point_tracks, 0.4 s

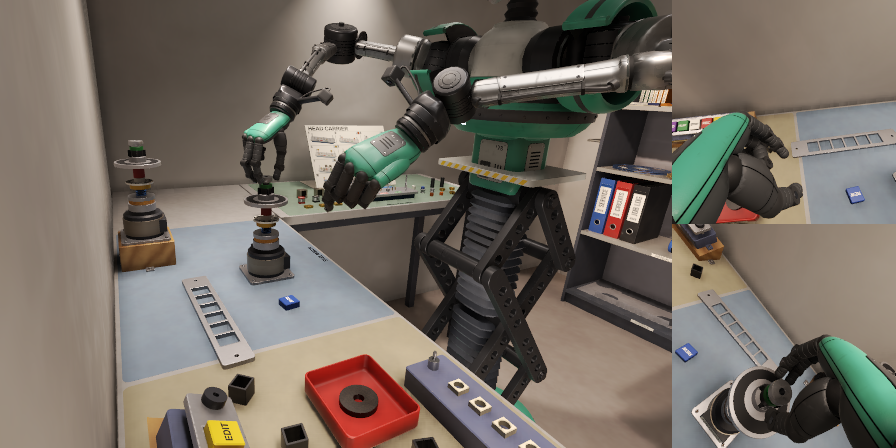R -149 -105 871, -5 95 32, -66 21 -72, 35, tips 15 21 124, 24 72 125, 6 72 125, -10 40 66, -21 40 59. L 9 -34 620, -37 70 60, 73 -17 66, 19, tips 15 -23 124, 15 -71 126, 6 -43 74, -10 -41 66, -21 -39 59. Base. Camera 408, 5 -95 -31
0: (265.7, 117.7, 0.833)
1: (276.0, 173.1, 0.891)
2: (256.0, 176.3, 0.851)
3: (0.015, 0.021, 0.124)
4: (0.024, 0.072, 0.125)
5: (0.006, 0.072, 0.125)
6: (-0.010, 0.040, 0.066)
7: (-0.021, 0.040, 0.059)
10: (374.9, 136.0, 0.548)
11: (350.1, 199.2, 0.633)
12: (331.8, 202.7, 0.607)
13: (0.015, -0.023, 0.124)
14: (0.015, -0.071, 0.126)
15: (0.006, -0.043, 0.074)
16: (-0.010, -0.041, 0.066)
17: (-0.021, -0.039, 0.059)
base: (0.000, 0.000, 0.000)

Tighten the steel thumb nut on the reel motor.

0: (264.8, 117.3, 0.833)
1: (269.2, 172.0, 0.897)
2: (261.1, 177.0, 0.844)
5: (0.006, 0.071, 0.125)
7: (-0.021, 0.039, 0.059)
10: (374.9, 136.1, 0.547)
11: (350.0, 199.3, 0.632)
12: (331.8, 202.8, 0.607)
13: (0.015, -0.022, 0.124)
14: (0.015, -0.069, 0.125)
16: (-0.010, -0.041, 0.065)
